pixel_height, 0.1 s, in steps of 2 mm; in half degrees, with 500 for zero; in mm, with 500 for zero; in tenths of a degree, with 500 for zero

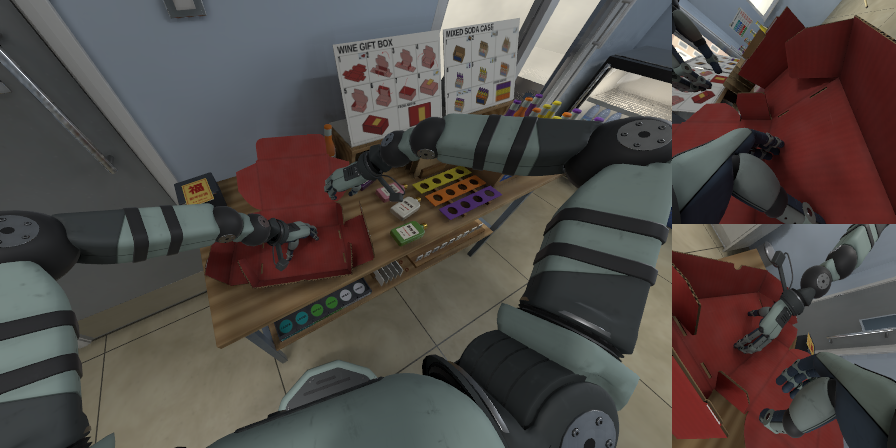R 19 425 438, -6 92 39, -99 0 -16, 32, tips 12 17 104, 17 62 105, 3 62 105, -10 62 102. L -97 557 355, 2 100 4, -72 4 -70, 81, tips 13 12 103, 18 -89 104, 4 -88 105, -10 -90 102. Base. Camera 1370, 0 78 62, 100 0 0

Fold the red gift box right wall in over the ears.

R340193472500499500500t500500500i500500500m500500500r500500500 L300250398495500503500t501494502i500499500m498493501r500501500 B500500500
